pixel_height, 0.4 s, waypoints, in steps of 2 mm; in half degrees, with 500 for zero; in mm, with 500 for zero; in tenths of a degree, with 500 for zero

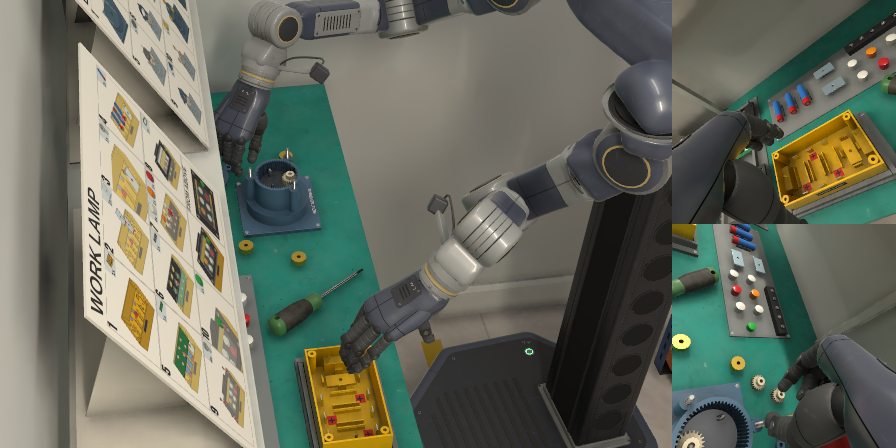R -113 1241 1393, -2 100 1, -49 0 -87, 13, tips 15 28 124, 15 67 125, 6 44 74, -10 40 66, -21 39 59. L 109 1207 986, 0 100 0, 96 0 27, 96, tips 15 12 123, 21 -106 124, 4 -106 125, -13 -107 122, -28 -104 102. Base. Camera 2146, 2 70 71, 100 -3 0

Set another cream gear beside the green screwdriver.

R276148461499450498499t500500500i500499500m500500500r500500500l500500500 L387343470 B500500500
